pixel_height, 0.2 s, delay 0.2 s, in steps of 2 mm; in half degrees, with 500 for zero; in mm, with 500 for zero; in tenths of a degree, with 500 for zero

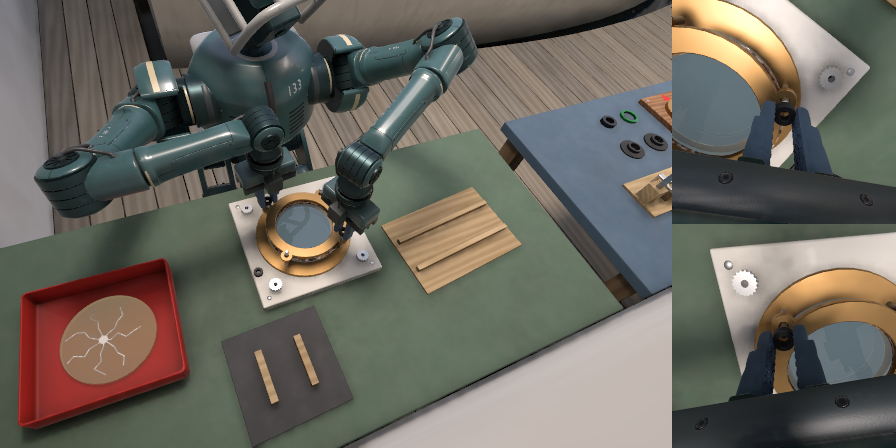R -70 699 499, 0 100 1, 85 -1 53, 18. L 96 700 431, 0 100 -1, 69 0 -72, 18. Base. Camera 1652, 10 84 53, 99 -11 0

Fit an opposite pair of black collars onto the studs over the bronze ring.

R267202469500500500492 L341233468500500500492 B500500500
